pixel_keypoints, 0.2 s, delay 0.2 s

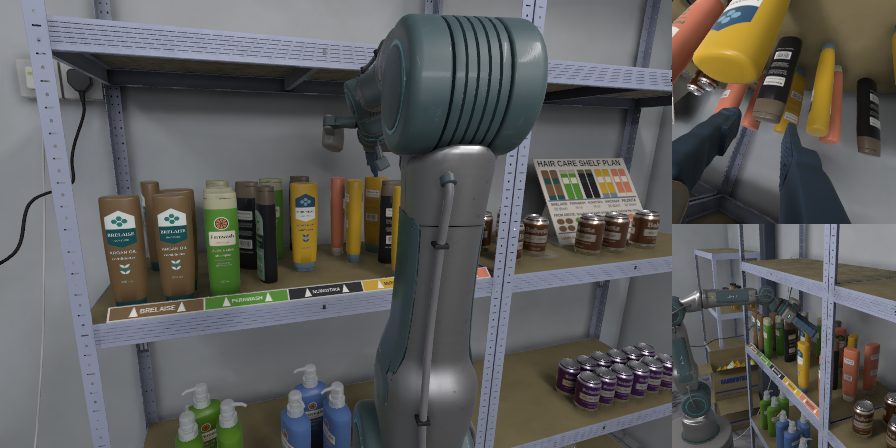R 101 -131 881, 16 39 91, -98 -5 20, 53. Base. Camera 1333, 1 -98 -22

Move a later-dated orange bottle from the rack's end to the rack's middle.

R542372569570416537543414560 B500500500
